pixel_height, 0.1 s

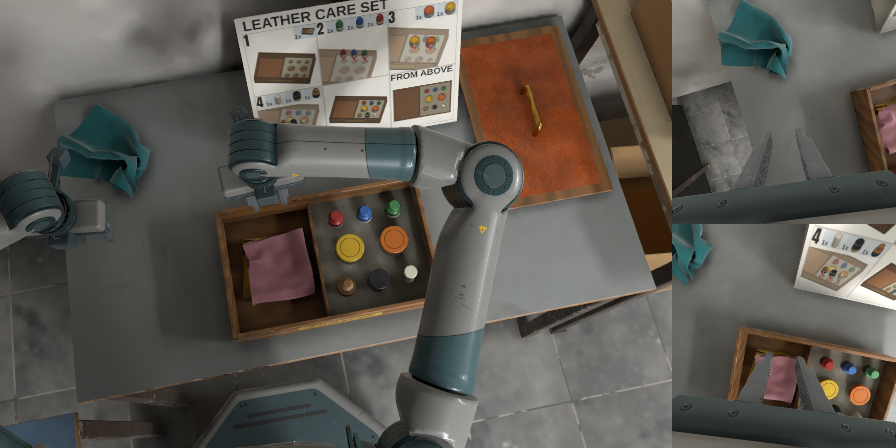R -111 1107 388, -1 100 5, 97 0 24, 38. L -414 1109 323, 0 99 10, 100 -1 6, 40. Base. Camera 1264, 1 95 30, 100 -1 0

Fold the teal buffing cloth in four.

R239198146505497502500 L079214144500505501500 B500500500
